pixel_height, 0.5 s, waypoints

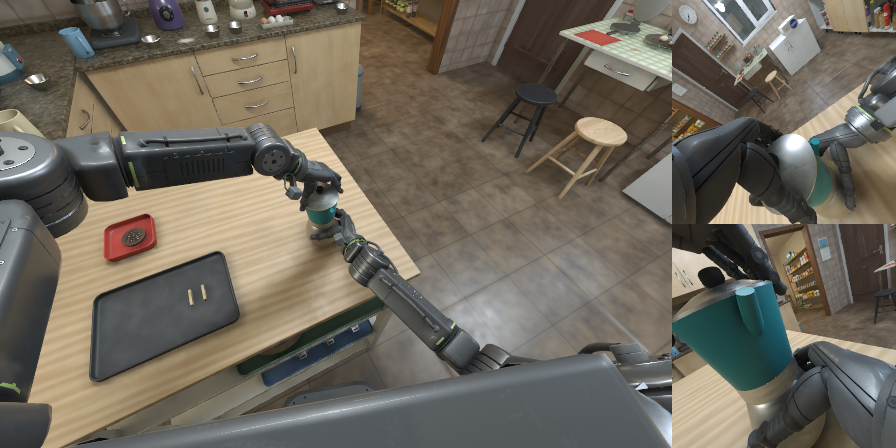R -35 583 418, -81 43 40, 43 -2 90, 81, tips 16 -12 102, 18 81 105, 4 86 106, -9 88 103, -23 80 90. L -34 475 413, 0 100 0, -83 0 -56, 81, tips 13 12 103, 18 -92 103, 3 -87 106, -10 -85 102, -23 -84 88. Base. Camera 623, 0 81 58, 100 0 0

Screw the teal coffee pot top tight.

R336227042500500500500t497486491i500525489m500517491r499514492l499519487 L320186186500500500500t501514492i500486490m500483492r499483493l499484489 B500500500
